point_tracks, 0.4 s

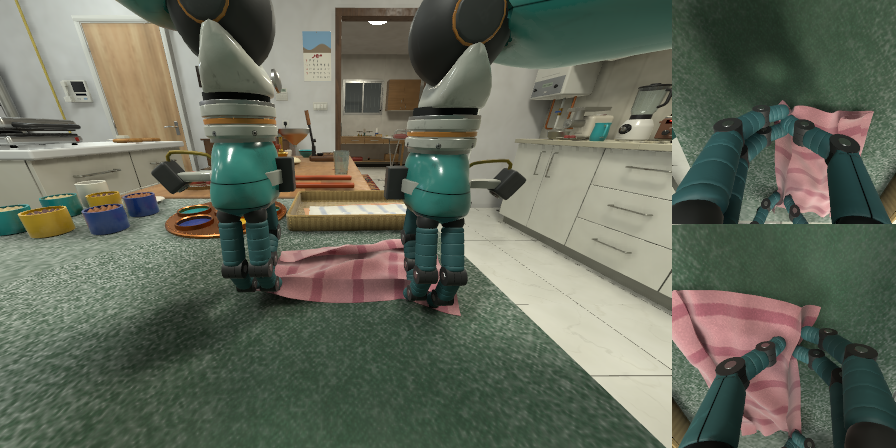R 96 66 270, 1 92 39, 0 39 -92, 10, tips 0 -7 147, 12 25 147, -12 16 147. L -80 62 257, 1 93 38, 0 -38 93, 0, tips 0 5 141, 12 -3 143, -12 -2 144. Base. Head 0 22. Camera 181, 0 -93 -38
0: (431.9, 178.3, 0.223)
1: (411.5, 271.2, 0.284)
2: (419.9, 286.8, 0.256)
3: (0.000, -0.007, 0.147)
4: (0.012, 0.025, 0.147)
5: (-0.012, 0.016, 0.147)
10: (248.0, 170.1, 0.212)
11: (266.7, 272.3, 0.266)
12: (261.6, 282.8, 0.248)
13: (0.000, 0.005, 0.141)
14: (0.012, -0.003, 0.143)
15: (-0.012, -0.002, 0.144)
base: (0.000, 0.000, 0.000)
head: (-0.002, 0.385)

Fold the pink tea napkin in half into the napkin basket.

0: (432.2, 181.5, 0.222)
1: (413.2, 276.6, 0.278)
2: (418.8, 287.2, 0.260)
3: (0.000, 0.026, 0.123)
4: (0.012, -0.003, 0.136)
5: (-0.012, -0.013, 0.133)
10: (247.9, 170.0, 0.212)
11: (266.7, 272.2, 0.266)
12: (261.6, 282.7, 0.248)
13: (0.000, -0.016, 0.127)
14: (0.012, 0.013, 0.134)
15: (-0.012, 0.018, 0.133)
head: (0.000, 0.383)
